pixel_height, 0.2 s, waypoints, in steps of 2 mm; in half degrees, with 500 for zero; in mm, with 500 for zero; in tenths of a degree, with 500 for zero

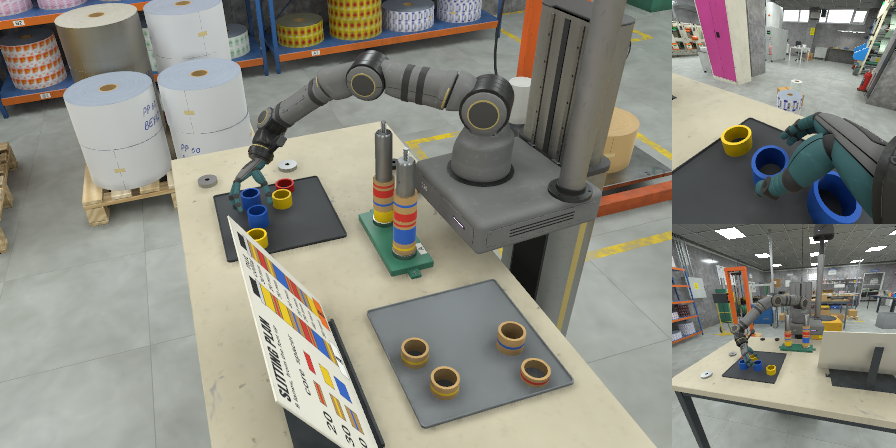R -244 810 1205, 25 77 -58, -92 0 -39, 64, tips 13 1 105, 17 78 106, 4 78 106. Base. Camera 1646, -3 59 81, 100 5 0

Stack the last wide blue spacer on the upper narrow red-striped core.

R255211410500500500493t500504500i500497500m500496500 B500500500
